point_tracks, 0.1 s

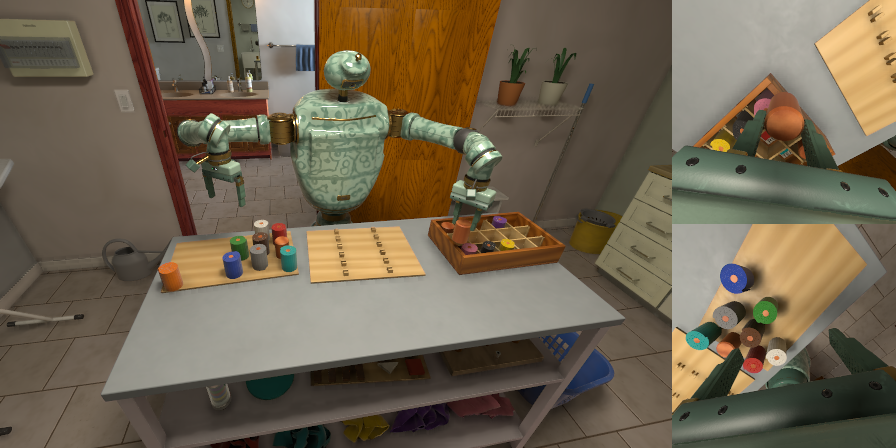R -342 -81 978, -3 84 54, -90 -25 34, 110. L 397 -3 967, -3 85 53, -74 -38 56, 46. Base. Camera 1492, 2 -85 -53
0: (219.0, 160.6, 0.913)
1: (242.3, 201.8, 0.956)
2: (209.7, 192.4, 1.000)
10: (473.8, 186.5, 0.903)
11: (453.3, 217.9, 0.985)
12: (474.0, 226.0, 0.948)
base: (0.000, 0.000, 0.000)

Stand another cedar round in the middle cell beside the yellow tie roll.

0: (218.4, 160.8, 0.913)
1: (241.8, 202.0, 0.956)
2: (209.2, 192.7, 1.001)
10: (473.2, 186.5, 0.902)
11: (453.7, 218.2, 0.983)
12: (472.8, 225.6, 0.949)
base: (0.000, 0.042, 0.074)
